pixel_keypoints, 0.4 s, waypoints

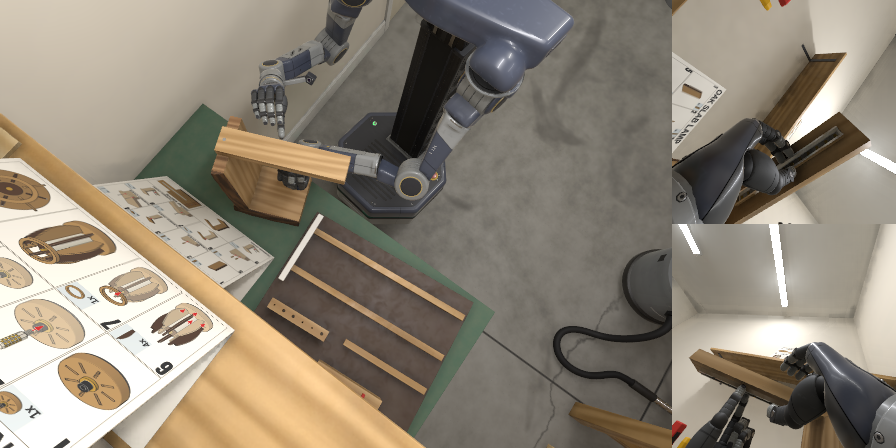R -131 -227 1005, 12 97 -23, 0 -23 -97, 54, tips 15 13 125, 20 82 125, 4 82 125, -12 82 121, -27 84 109. L -86 -139 1002, 1 -23 -97, 23 -95 23, 12, tips 16 -32 124, 24 -60 125, 6 -59 125, -10 -43 56, -22 -41 51. Base. Camera 2103, 0 -24 -97

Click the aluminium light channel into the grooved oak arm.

R438285500445363497441343503i500500500m500500500r500501500l500500500 L465435501465397503459422500t500505500i500494500m500494500r500501501l500500500 B500500500
